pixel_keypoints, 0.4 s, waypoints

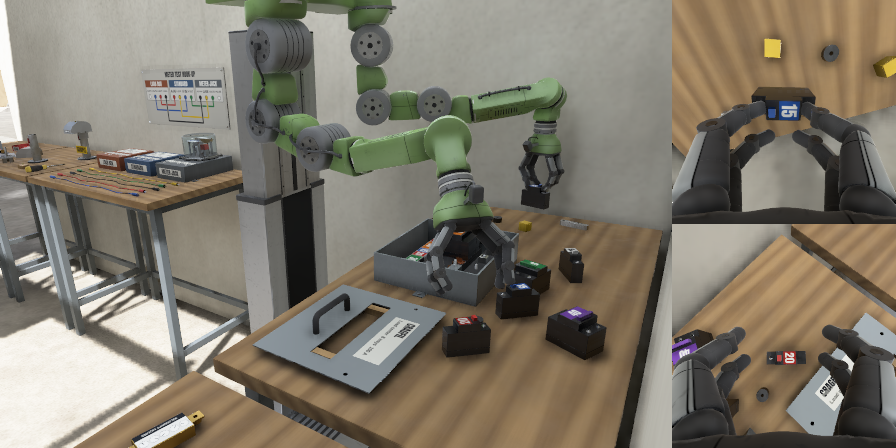R 222 93 785, 11 96 -27, -99 8 -12, 85, tips 19 -50 146, 18 51 146, -18 50 147, -18 -50 147. L 593 -115 1420, 4 95 32, -57 -24 78, 36, tips 18 25 147, 18 -27 147, -18 -18 145, -18 18 145. Base. Camera 485, -4 -95 -32

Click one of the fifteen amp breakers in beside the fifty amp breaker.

R622479500668580501602589498t500500501i500500501m500500500r500500500 L697360451690422451697427454t500487496i500518495m500509497r500490497 B500500500
